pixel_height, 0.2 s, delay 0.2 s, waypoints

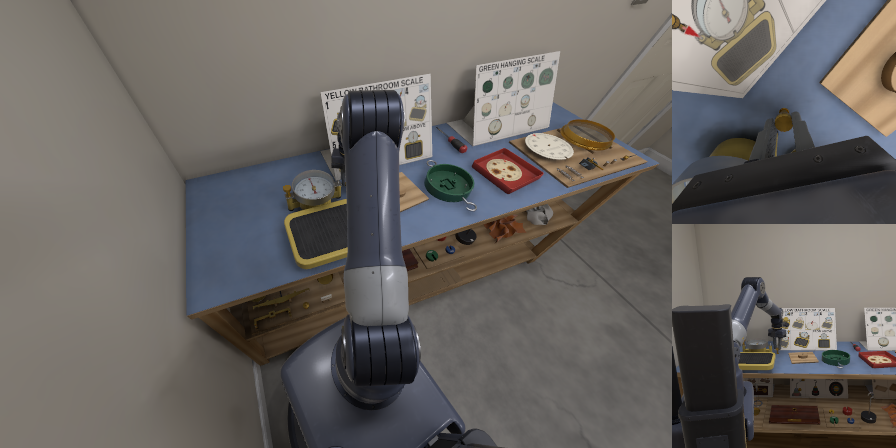R 44 631 677, 1 100 -1, 99 -1 -16, 24. Base. Camera 675, 0 79 61, 100 0 0

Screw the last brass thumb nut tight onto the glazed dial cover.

R346166115501501500494 B500500500
